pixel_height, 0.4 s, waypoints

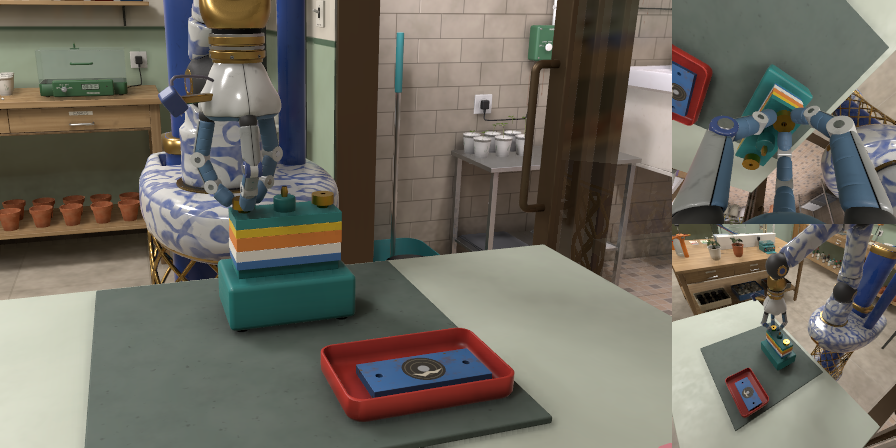R -104 206 753, 1 100 0, -34 0 94, 21, tips 0 -18 146, 17 8 146, -15 10 146. Base. Camera 365, 0 30 95, 100 -1 0

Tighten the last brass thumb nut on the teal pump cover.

R244193160500445500505t500497500i502502500m497502500 B500500500
